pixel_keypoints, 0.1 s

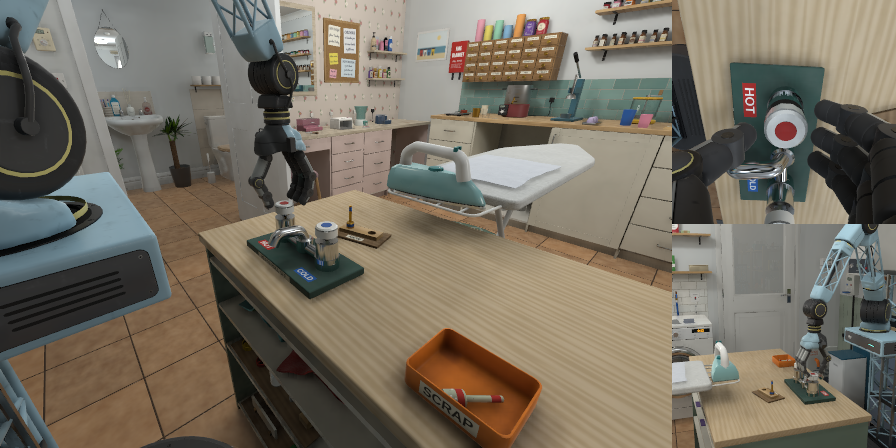R -133 -69 782, 1 92 40, 78 -26 57, 55, tips 0 -40 176, 30 38 178, 0 38 178, -30 38 178. Camera 386, -1 -92 -40

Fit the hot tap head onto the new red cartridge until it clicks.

R444395508435470510458461505t500500500i500501500m500500500r500500500
